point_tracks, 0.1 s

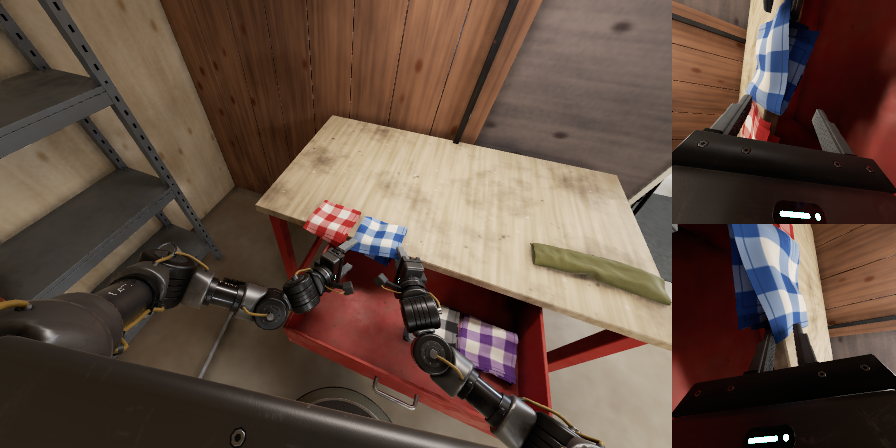R 184 91 745, -1 -53 85, 13 -84 -52, 26. L 42 93 762, 60 -35 72, -13 84 52, 85. Base. Camera 1458, 0 -64 -77
0: (408.4, 284.2, 0.643)
1: (395.9, 260.1, 0.757)
2: (400.0, 248.0, 0.733)
10: (323.7, 274.0, 0.675)
11: (346.3, 267.2, 0.789)
12: (352.0, 239.8, 0.734)
base: (0.000, 0.000, 0.000)

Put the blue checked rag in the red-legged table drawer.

0: (408.6, 284.3, 0.642)
1: (396.3, 259.4, 0.754)
2: (399.8, 249.0, 0.734)
10: (323.7, 273.8, 0.675)
11: (346.3, 267.1, 0.789)
12: (351.9, 239.7, 0.734)
